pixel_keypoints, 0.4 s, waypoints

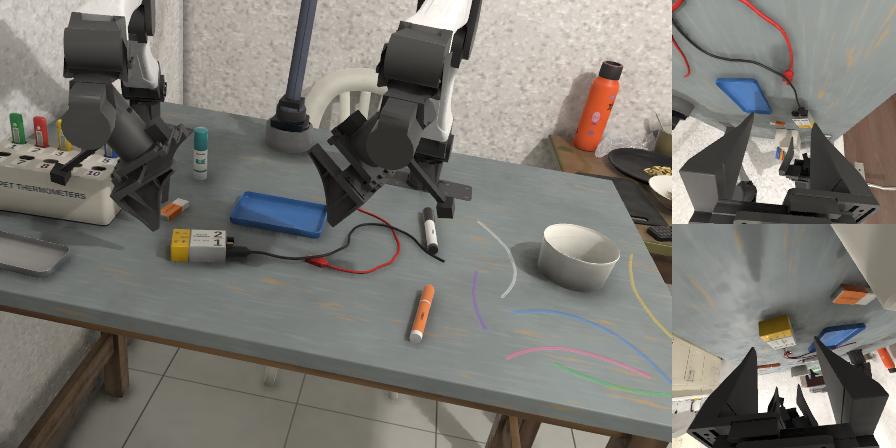R -266 -21 936, 51 71 49, -6 -54 84, 75. L 16 -23 910, -61 49 62, -44 44 -78, 75. Camera 550, 12 -86 -50

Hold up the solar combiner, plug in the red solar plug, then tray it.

R265390495318506494325460496 L566406500
